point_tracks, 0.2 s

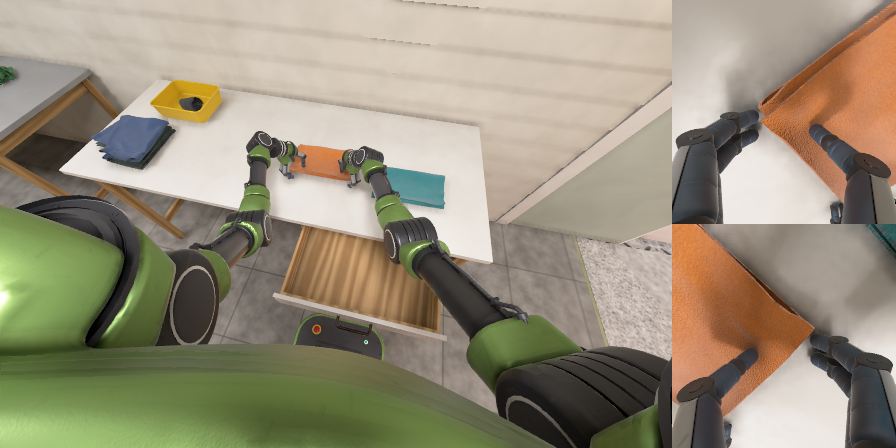R 47 -205 978, -12 31 94, 54 82 -20, 57, tips 0 -37 145, 12 36 146, -12 37 146. L -175 -241 998, 16 35 92, 76 -64 11, 55, tips 0 37 146, 12 -35 146, -12 -35 146. Base. Camera 1584, 0 -48 -88
0: (350.8, 160.3, 0.864)
1: (340.9, 169.3, 0.985)
2: (350.6, 182.9, 0.970)
3: (0.000, -0.037, 0.145)
4: (0.012, 0.036, 0.146)
5: (-0.012, 0.037, 0.146)
10: (285.8, 151.5, 0.887)
11: (302.2, 163.7, 1.002)
12: (289.1, 174.1, 0.994)
13: (0.000, 0.037, 0.146)
14: (0.012, -0.035, 0.146)
15: (-0.012, -0.035, 0.146)
base: (0.000, 0.000, 0.000)

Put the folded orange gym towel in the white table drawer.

0: (350.7, 161.2, 0.868)
1: (340.9, 170.0, 0.989)
2: (350.5, 183.6, 0.974)
3: (0.000, -0.037, 0.146)
4: (0.012, 0.036, 0.147)
5: (-0.012, 0.036, 0.146)
10: (286.0, 152.1, 0.890)
11: (302.6, 164.0, 1.005)
12: (289.1, 174.6, 0.996)
14: (0.012, -0.037, 0.147)
15: (-0.012, -0.037, 0.147)
